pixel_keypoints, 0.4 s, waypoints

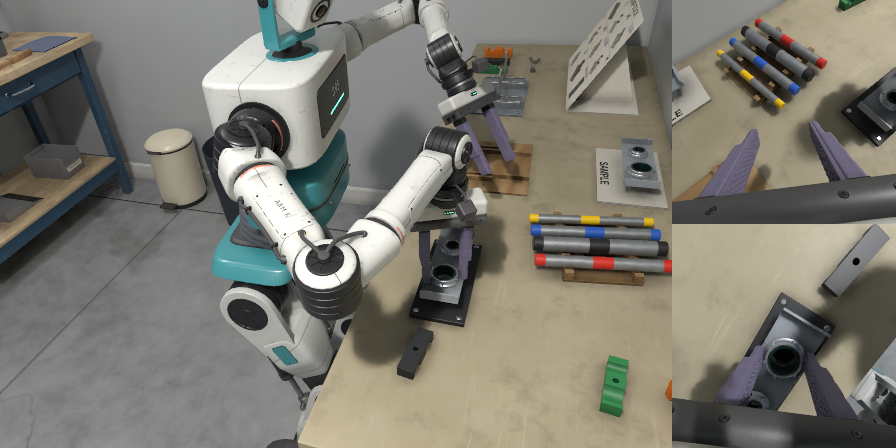R 200 90 1005, 10 81 58, -99 11 2, 57. L 345 -133 1167, 45 89 7, -77 43 -47, 70. Base. Camera 1584, -10 -81 -58

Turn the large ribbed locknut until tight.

R608491500625569499589572502 L635331500 B500500500
